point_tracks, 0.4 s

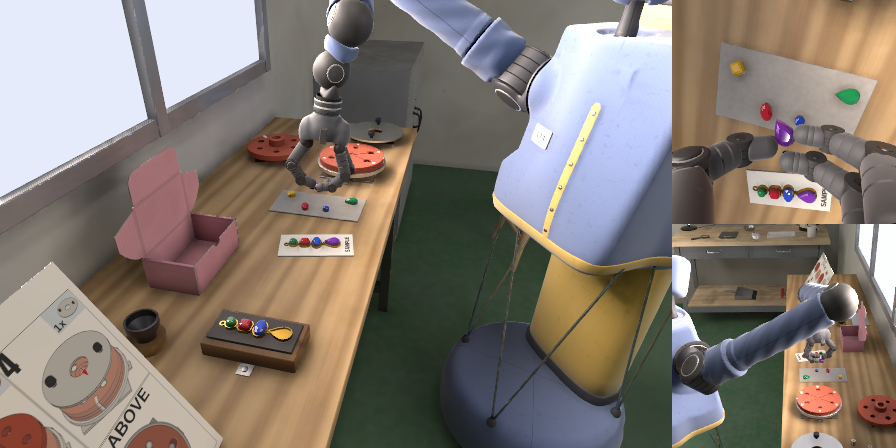R -41 -83 1043, -12 87 47, 99 14 0, 8, tips 0 -18 159, 15 19 160, -15 6 159. Base. Camera 1361, 0 -85 -52
0: (323.1, 137.0, 0.986)
1: (311.4, 186.2, 1.043)
2: (323.3, 187.8, 1.043)
3: (0.000, -0.018, 0.159)
4: (0.015, 0.019, 0.160)
5: (-0.015, 0.006, 0.159)
base: (0.000, 0.000, 0.000)

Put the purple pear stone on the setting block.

0: (336.0, 130.5, 0.928)
1: (307.7, 180.9, 0.955)
2: (316.3, 184.5, 0.961)
3: (0.000, -0.015, 0.157)
4: (0.015, 0.014, 0.158)
